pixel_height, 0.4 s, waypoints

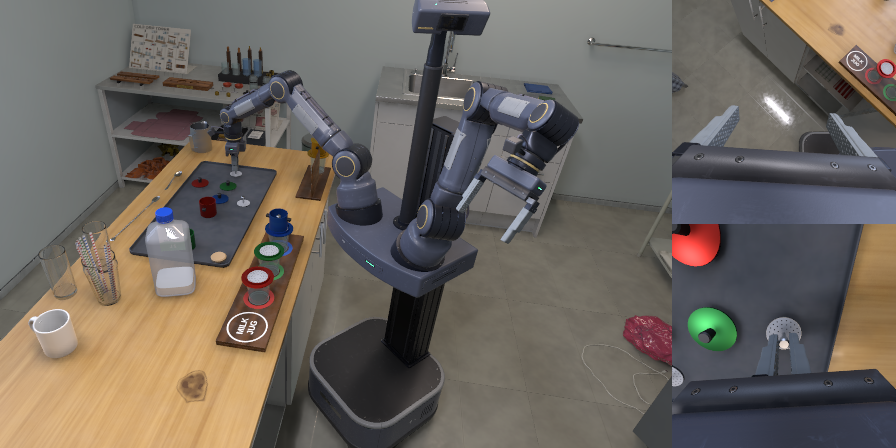R -352 946 1737, 0 100 0, 2 0 100, 12. L 327 522 789, -47 83 -30, -54 1 84, 110. Base. Camera 992, 3 57 82, 100 -6 0

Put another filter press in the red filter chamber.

R230162086500500500498 L484220470
